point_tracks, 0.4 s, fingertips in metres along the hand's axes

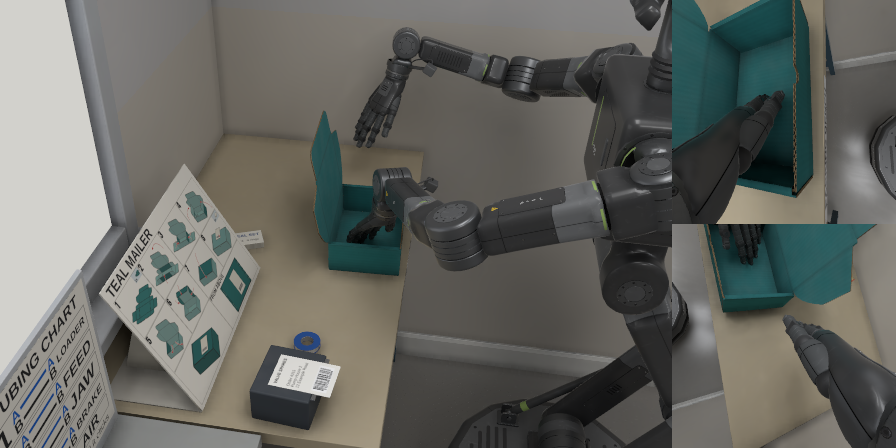R 152 -247 1925, 26 66 71, -77 59 -26, 28, tips 55 104 75, 26 141 100, 4 153 102, -18 145 97, -39 120 89. L 114 76 1695, 13 95 29, 39 22 -89, 29, tips 55 -104 74, 26 -143 97, 4 -153 102, -17 -144 97, -40 -123 85. Base. Camera 1901, 1 -81 -59
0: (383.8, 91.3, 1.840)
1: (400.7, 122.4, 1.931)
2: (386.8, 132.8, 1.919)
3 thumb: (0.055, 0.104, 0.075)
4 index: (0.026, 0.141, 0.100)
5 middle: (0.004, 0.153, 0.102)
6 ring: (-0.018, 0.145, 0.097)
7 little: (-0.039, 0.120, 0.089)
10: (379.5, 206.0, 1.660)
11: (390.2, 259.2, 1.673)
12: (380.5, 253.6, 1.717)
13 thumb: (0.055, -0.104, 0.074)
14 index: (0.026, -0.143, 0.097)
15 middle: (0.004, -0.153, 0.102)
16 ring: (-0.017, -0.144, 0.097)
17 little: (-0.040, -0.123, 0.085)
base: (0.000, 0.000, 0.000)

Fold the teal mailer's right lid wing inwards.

0: (351.5, 91.1, 1.850)
1: (371.0, 120.2, 1.943)
2: (357.2, 131.3, 1.932)
4 index: (0.027, 0.144, 0.097)
5 middle: (0.004, 0.154, 0.102)
7 little: (-0.040, 0.123, 0.085)
10: (377.5, 212.7, 1.670)
11: (389.1, 264.9, 1.680)
12: (382.6, 262.3, 1.710)
14 index: (0.026, -0.144, 0.096)
15 middle: (0.003, -0.132, 0.119)
16 ring: (-0.017, -0.145, 0.098)
